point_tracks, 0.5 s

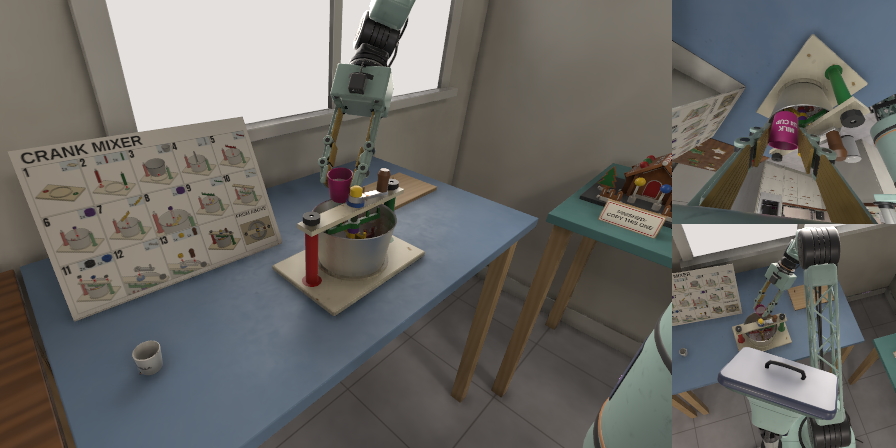R 12 -99 783, -23 96 -16, 95 19 -26, 52. Base. Camera 488, 3 -86 -51
0: (353.5, 124.0, 0.802)
1: (324.7, 173.4, 0.792)
2: (356.9, 178.7, 0.774)
base: (0.000, 0.000, 0.000)

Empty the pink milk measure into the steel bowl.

0: (353.2, 124.0, 0.801)
1: (325.7, 174.0, 0.792)
2: (355.8, 178.9, 0.775)
